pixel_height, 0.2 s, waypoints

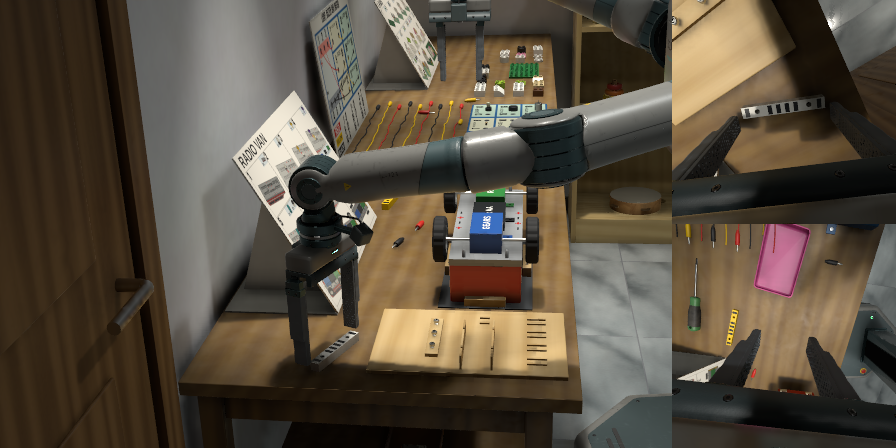R 244 493 2138, 0 100 0, 98 0 -19, 65. L -56 732 1403, 0 100 0, -55 0 -84, 127. Base. Camera 760, -2 36 93, 100 6 0

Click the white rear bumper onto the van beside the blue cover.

R460074267500500500500 L327343016500500500500 B500500500
